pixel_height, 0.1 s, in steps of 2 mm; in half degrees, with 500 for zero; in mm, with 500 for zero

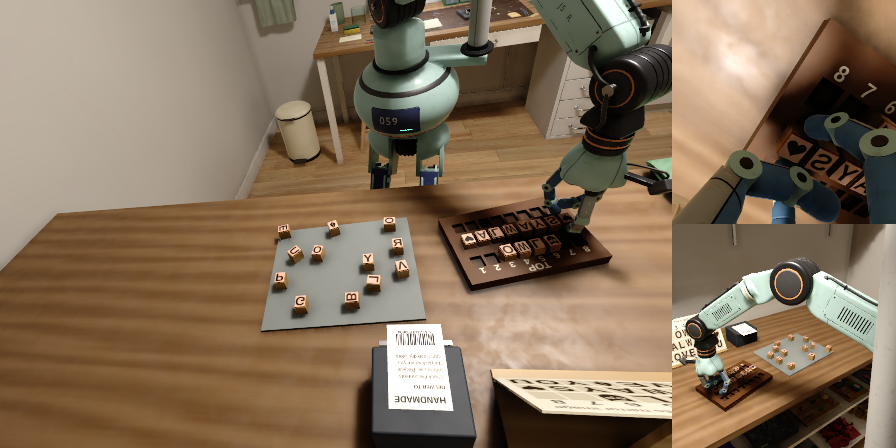R 353 496 469, -2 100 2, -99 -2 -15, 39, tips 0 28 102, 23 13 147, -23 13 147. Camera 1356, -12 68 72, 98 17 0

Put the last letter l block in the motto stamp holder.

R572211435500499500499t500500499i500500500m500500500
